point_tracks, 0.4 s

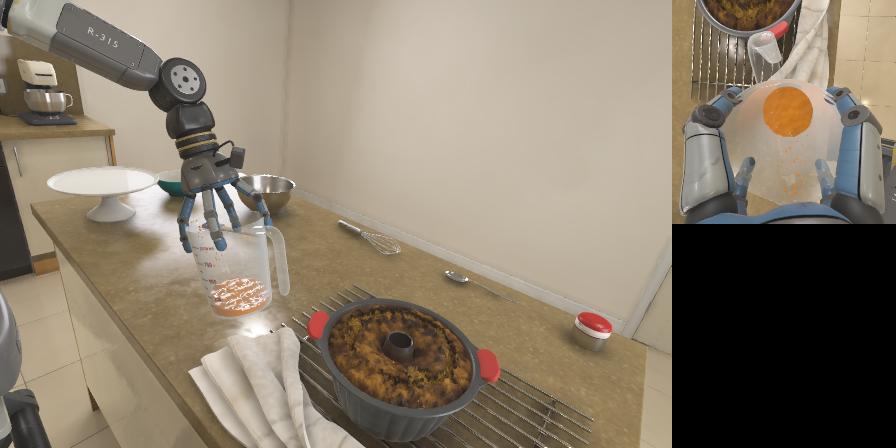R -170 15 563, 27 94 20, -96 29 -4, 113, tips 0 -61 124, 62 0 124, 0 66 124, -61 0 124. Camera 1384, 10 -91 -39
0: (202.0, 158.8, 0.539)
1: (268.7, 220.5, 0.566)
2: (187.4, 244.6, 0.561)
3: (0.000, -0.061, 0.124)
4: (0.062, 0.000, 0.124)
5: (0.000, 0.066, 0.124)
6: (-0.061, 0.000, 0.124)

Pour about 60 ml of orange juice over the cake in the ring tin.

0: (167.5, 164.8, 0.581)
1: (220.8, 228.1, 0.616)
2: (151.8, 239.7, 0.609)
3: (-0.002, -0.030, 0.124)
4: (0.027, -0.014, 0.124)
5: (-0.013, 0.044, 0.127)
6: (-0.011, -0.013, 0.116)
